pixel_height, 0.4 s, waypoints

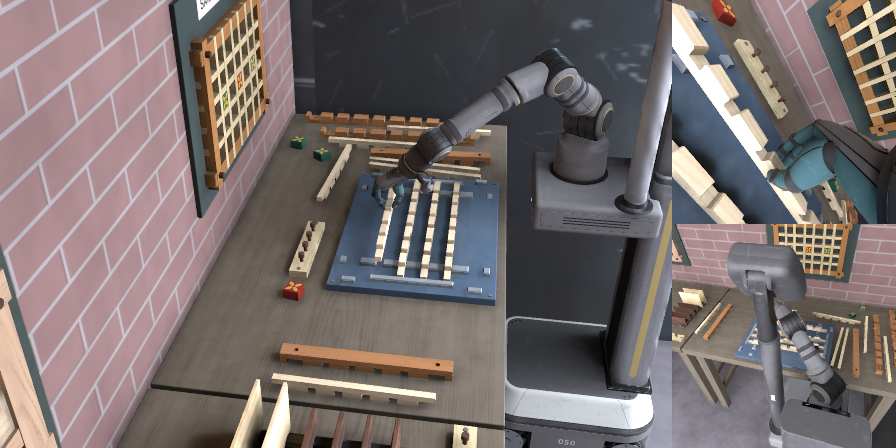R 106 1009 1664, 4 97 24, -99 0 16, 12, tips 13 26 105, 18 50 106, 3 51 105. Base. Camera 1072, -1 54 84, 100 2 0

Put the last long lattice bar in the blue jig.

R387211040500502500488t500504499i500497499m500499500
